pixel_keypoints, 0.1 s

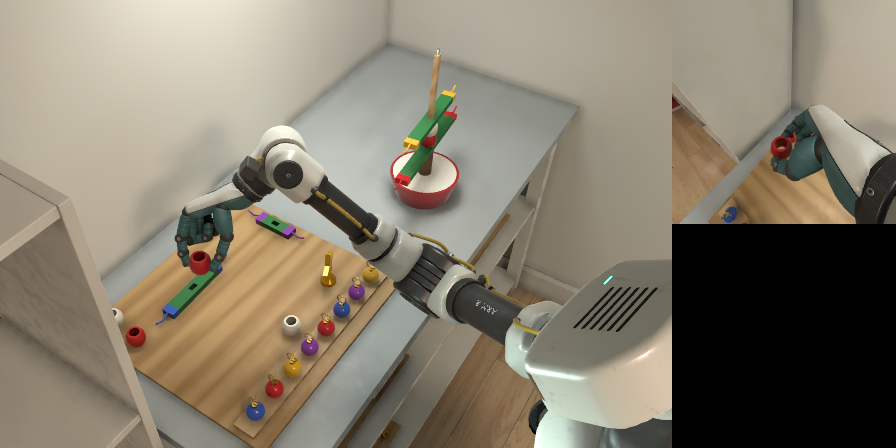R -219 60 1111, -16 98 13, -97 -19 17, 18, tips 15 23 124, 15 69 125, 7 45 63, -10 43 56, -22 42 51. Base. Camera 1074, 0 -71 -70

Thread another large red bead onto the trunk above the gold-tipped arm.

R368393482363506483349502481t501518495i503481495m500500501r500500500l501499501 B500500500
